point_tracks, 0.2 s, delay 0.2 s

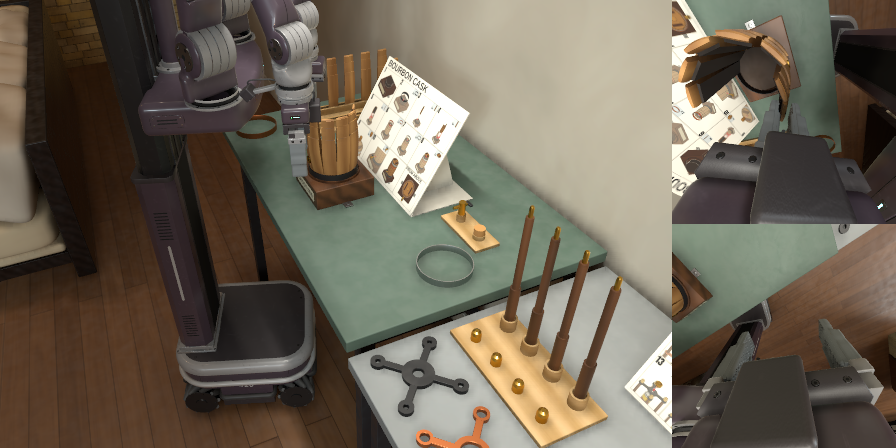R -71 -133 1136, 4 80 60, 4 60 -80, 94. L -72 -308 1494, 4 79 61, -99 -5 12, 16. Base. Camera 1684, -4 -80 -60
0: (294.0, 98.4, 1.063)
1: (299.0, 141.0, 1.181)
2: (298.6, 170.5, 1.090)
10: (303.8, 58.8, 1.420)
11: (300.1, 103.4, 1.496)
12: (313.9, 103.7, 1.492)
base: (0.000, 0.000, 0.000)

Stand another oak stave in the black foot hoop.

0: (294.1, 98.4, 1.064)
1: (299.1, 141.0, 1.181)
2: (298.7, 170.4, 1.090)
10: (304.7, 58.8, 1.420)
11: (299.4, 103.4, 1.496)
12: (316.2, 103.8, 1.491)
